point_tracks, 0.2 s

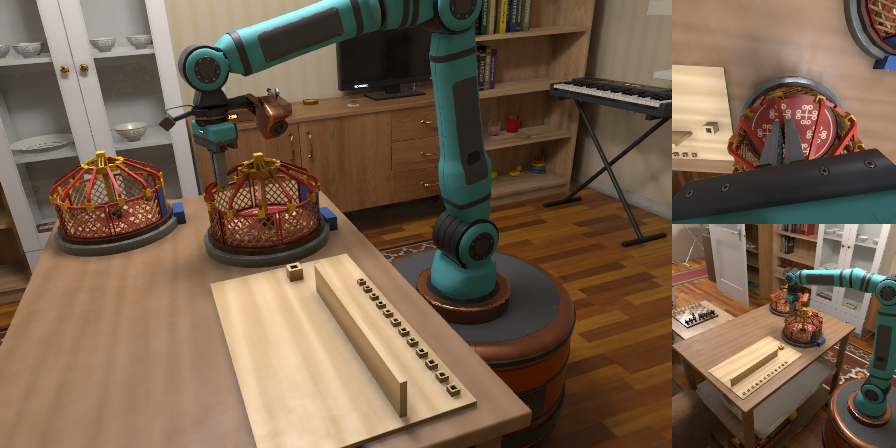R -237 -91 1046, 6 91 40, -59 -29 75, 5. Base. Camera 489, -6 -91 -40
0: (211.0, 121.4, 0.998)
1: (222.7, 180.5, 1.037)
2: (217.6, 177.8, 1.055)
base: (0.000, 0.000, 0.000)

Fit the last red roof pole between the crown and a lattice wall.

0: (211.5, 125.8, 1.001)
1: (223.0, 184.3, 1.042)
2: (218.9, 182.0, 1.057)
